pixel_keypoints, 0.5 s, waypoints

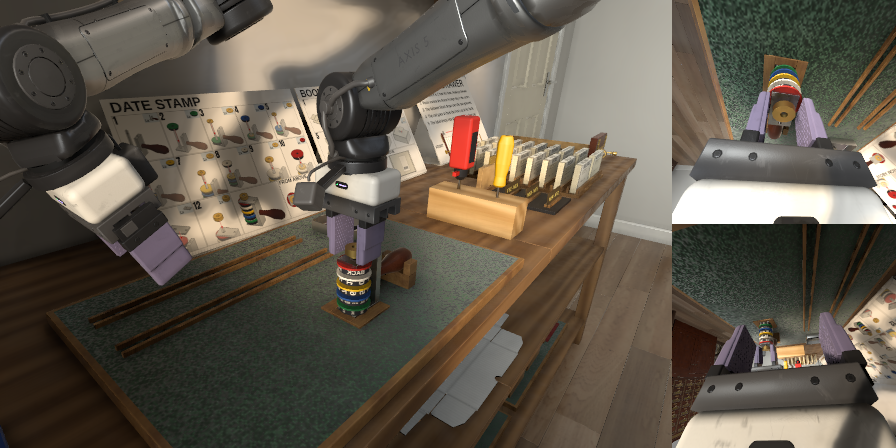R -189 24 414, 28 71 64, -75 -25 61, 80. L 24 28 529, -1 93 37, -74 -26 62, 34. Base. Camera 1157, 1 -93 -37

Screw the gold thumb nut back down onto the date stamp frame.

R226386500 L520392499498537452538527549
